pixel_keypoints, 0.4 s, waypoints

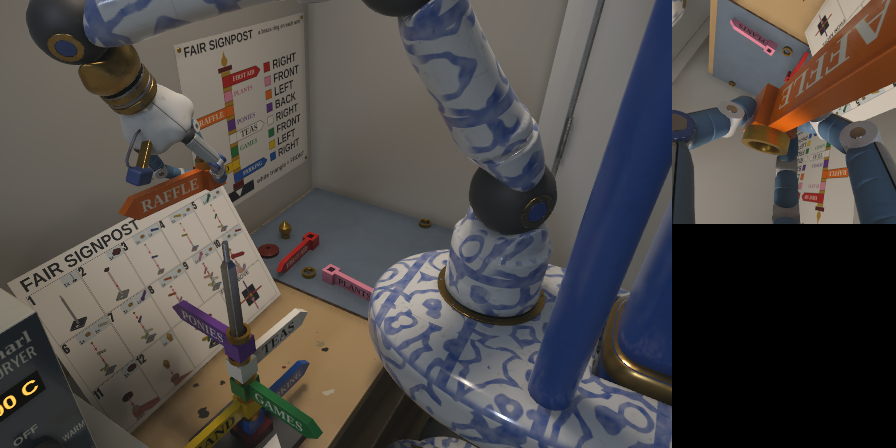R -189 -78 688, 28 47 84, -83 -32 46, 23, tips 0 -31 146, 10 9 148, -11 9 148. Base. Camera 715, 1 -84 -54

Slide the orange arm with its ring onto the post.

R290352335362450361347440356t500519492i499487497m500487497 B500500500
